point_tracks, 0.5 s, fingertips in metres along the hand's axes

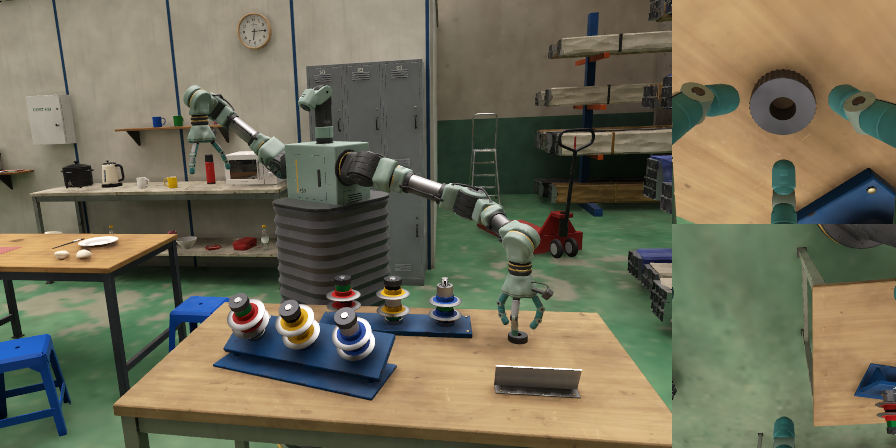R -469 -201 1871, 5 98 22, 70 12 -71, 142, tips 0 -82 147, 71 41 147, -71 41 147. L 498 276 1439, 4 97 22, -48 21 -85, 65, tips 0 41 147, 35 -20 147, -35 -20 146. Base. Camera 647, -5 -98 -21
0: (199.9, 132.4, 1.846)
1: (191.8, 165.5, 1.929)
2: (215.5, 167.7, 1.814)
3 thumb: (0.000, -0.082, 0.147)
4 index: (0.071, 0.041, 0.147)
5 middle: (-0.071, 0.041, 0.147)
10: (518.4, 282.1, 1.413)
11: (513.9, 329.8, 1.403)
12: (519.6, 318.1, 1.476)
13 thumb: (0.000, 0.041, 0.147)
14 index: (0.035, -0.020, 0.147)
15 middle: (-0.035, -0.020, 0.146)
base: (0.000, 0.000, 0.000)

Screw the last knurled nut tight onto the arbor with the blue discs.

0: (199.9, 132.4, 1.846)
1: (191.8, 165.5, 1.929)
2: (215.6, 167.6, 1.815)
10: (518.8, 283.4, 1.414)
11: (514.8, 331.2, 1.403)
12: (520.2, 319.4, 1.476)
14 index: (0.035, -0.020, 0.146)
15 middle: (-0.036, -0.020, 0.146)
